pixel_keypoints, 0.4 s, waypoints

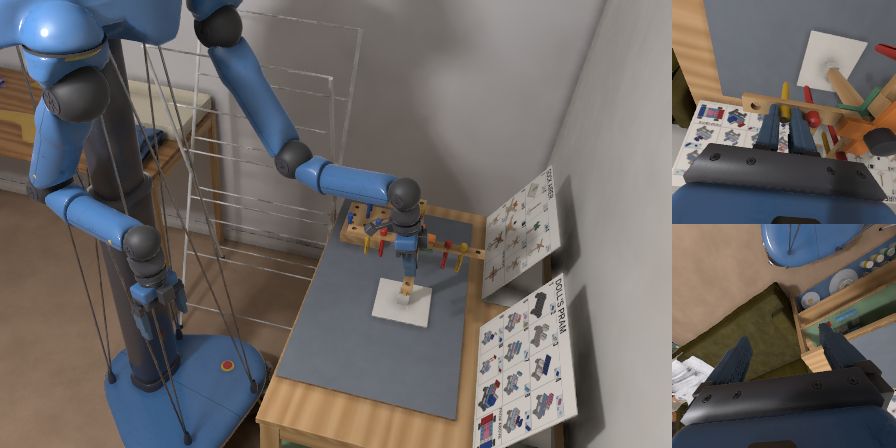R -399 223 1327, 4 83 56, 58 -48 66, 94. L 186 109 1411, 14 79 59, 23 -61 76, 18. Base. Camera 2004, 7 -78 -63

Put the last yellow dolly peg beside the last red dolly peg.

R319582500311663500347620500 L571502503575550505572569498 B500500500
